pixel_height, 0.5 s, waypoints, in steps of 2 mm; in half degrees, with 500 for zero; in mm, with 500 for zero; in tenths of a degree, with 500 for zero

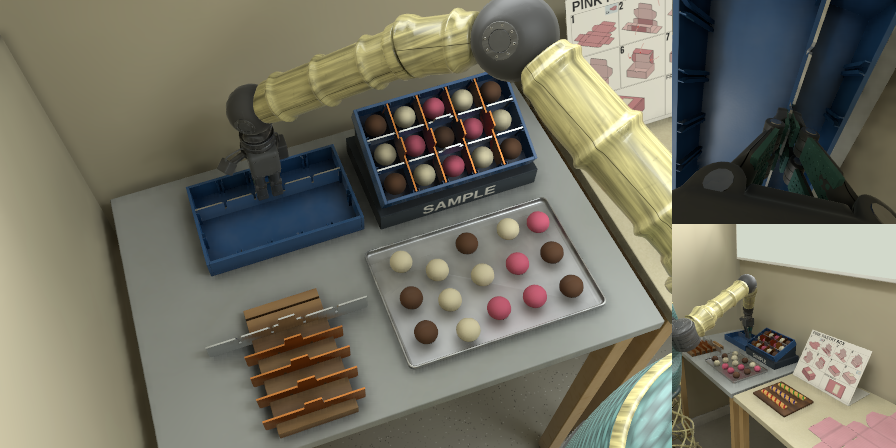R -203 1190 855, 0 100 -1, -31 1 95, 2. Base. Camera 2100, -5 84 54, 100 6 0

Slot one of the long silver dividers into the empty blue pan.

R268189452501500500516 B500500500
